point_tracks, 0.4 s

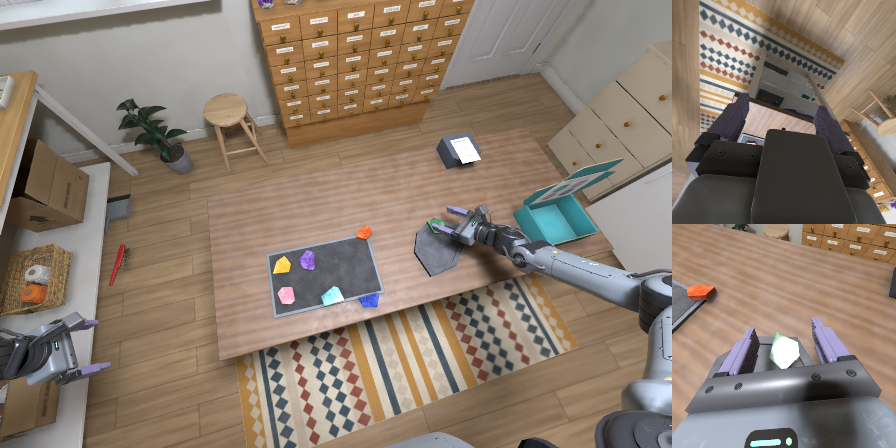R 365 -19 897, -59 -33 74, 66 -72 21, 74. L -552 278 602, 3 31 95, -52 -81 28, 94. Head -13 66. Camera 1757, 0 -41 -91
0: (477.2, 229.7, 0.808)
1: (434.3, 227.5, 0.887)
2: (450.3, 207.7, 0.907)
10: (34.7, 353.4, 0.488)
11: (86.7, 322.1, 0.618)
12: (99.9, 369.0, 0.586)
head: (-0.235, 1.151)

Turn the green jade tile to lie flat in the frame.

0: (480.1, 224.8, 0.821)
1: (437.0, 230.6, 0.888)
2: (446.2, 206.9, 0.912)
10: (34.8, 353.3, 0.488)
11: (86.7, 322.0, 0.618)
12: (99.9, 368.8, 0.586)
